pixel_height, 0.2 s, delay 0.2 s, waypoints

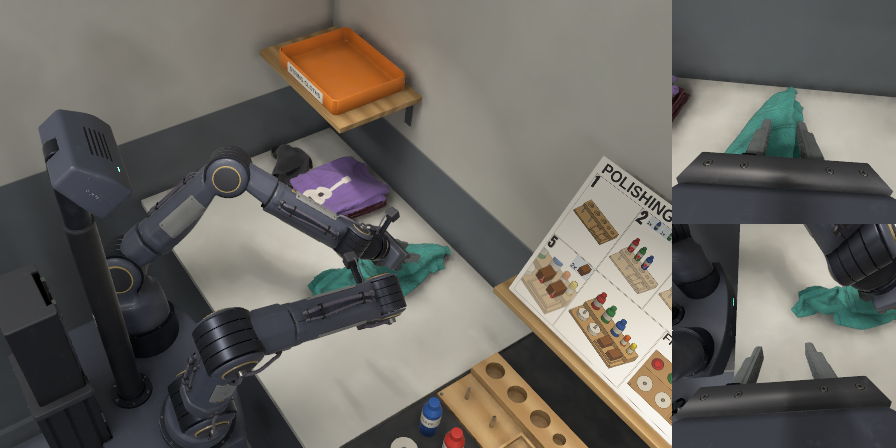R 44 1204 924, -31 82 48, 83 0 55, 60. L 217 1326 1203, 66 61 44, 55 0 -83, 37. Base. Camera 1404, 2 72 70, 100 -3 0

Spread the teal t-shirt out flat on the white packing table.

R340310200 L397242119497500505503 B500500500
